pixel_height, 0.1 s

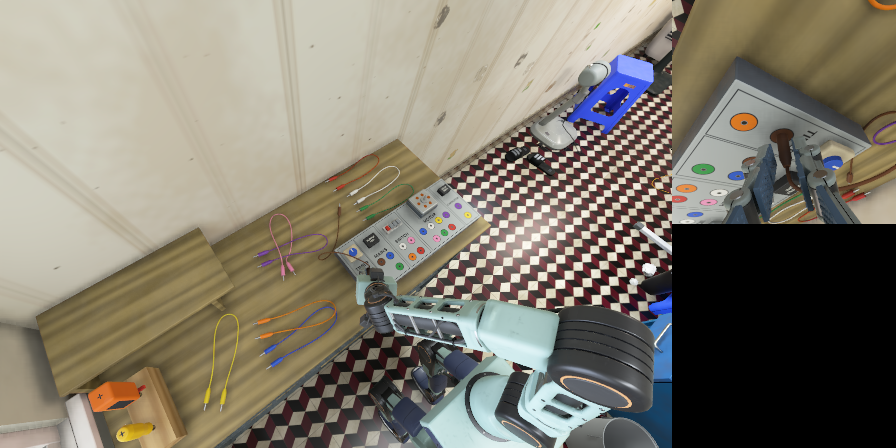R 135 876 302, 3 81 58, -100 1 4, 20. Base. Camera 952, 4 88 47, 100 -4 0

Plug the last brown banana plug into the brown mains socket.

R369272093499499499500
